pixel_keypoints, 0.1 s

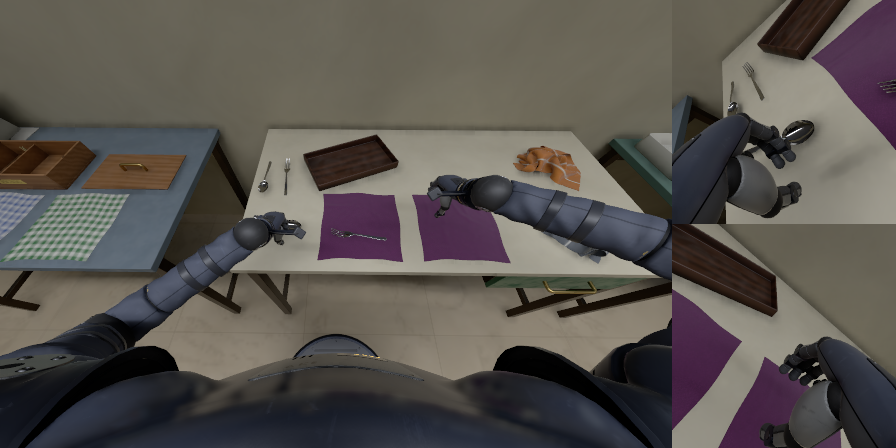R 296 -63 669, 0 46 89, 0 -89 46, 60, tips 15 9 124, 21 85 126, 4 84 125, -12 85 122, -27 84 111. L -171 39 715, 0 54 84, 0 84 -54, 22, tips 15 -28 124, 24 -65 125, 7 -65 125, -10 -40 66, -22 -39 59. Base. Head 0 57. Camera 1524, 0 -54 -84

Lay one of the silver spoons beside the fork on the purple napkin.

R616429501600487497595449504t500501500i500500500m500500500r500500500l499504499 L436476524443519517446498524t500500500i500500500r500500500l500500500 B500500500
